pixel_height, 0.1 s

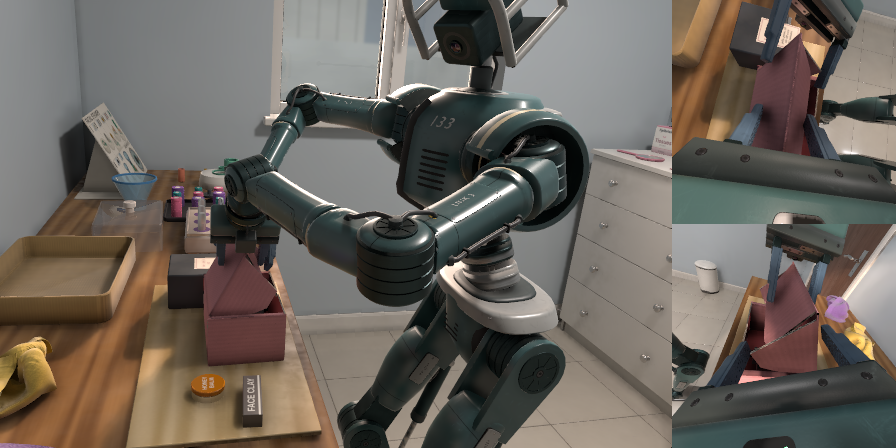R -150 395 1013, 7 30 -95, -84 -49 -22, 98. L -143 374 930, -14 83 54, 98 2 22, 58. Base. Camera 545, 2 31 95, 100 -7 0

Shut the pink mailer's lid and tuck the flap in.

R243247153 L241258168499499504499 B500500500
